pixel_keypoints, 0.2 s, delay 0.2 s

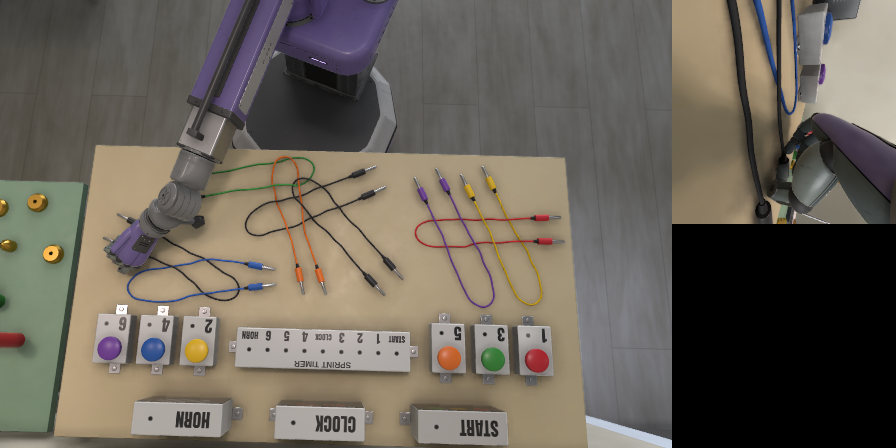R -477 53 1134, -73 -5 68, -27 94 -22, 5, tips 17 31 104, 18 64 105, 6 36 87, -9 31 78, -19 32 70. Base. Camera 1120, 0 -23 -97

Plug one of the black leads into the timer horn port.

R315533504289526501287538502t500503500i501493499m500500500r500500499l500500501
